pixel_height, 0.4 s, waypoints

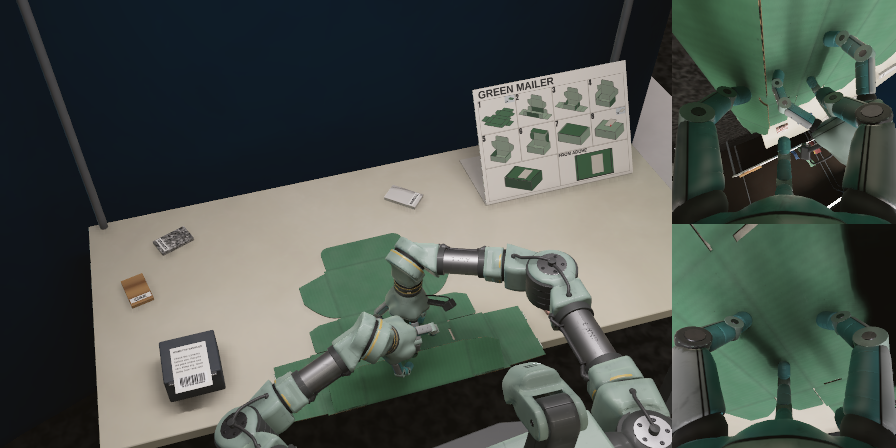R 93 1391 1053, -1 100 -1, -69 -1 -72, 81, tips 0 -48 147, 42 24 147, -42 24 147. L 98 1322 975, 38 76 52, -72 -11 69, 81, tips 0 49 147, 43 -24 147, -41 -24 147. Base. Camera 1409, -3 70 71, 100 4 0

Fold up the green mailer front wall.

R405334006501500500501t500499500i493503501m498503500 L390343138499501503502t500500500i503502500m500500500 B500500500
